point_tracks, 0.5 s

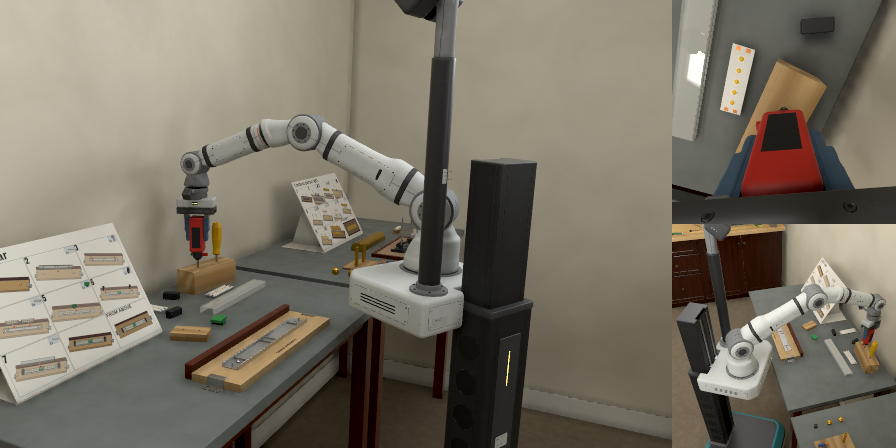R -421 38 1864, -3 98 22, -100 -3 -1, 42. Base. Camera 587, 3 -98 -20
0: (195.6, 196.5, 1.838)
1: (206.6, 235.7, 1.864)
2: (186.1, 235.2, 1.864)
base: (0.000, 0.000, 0.000)

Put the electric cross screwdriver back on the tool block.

0: (191.7, 196.0, 1.843)
1: (200.0, 235.9, 1.859)
2: (186.5, 233.8, 1.882)
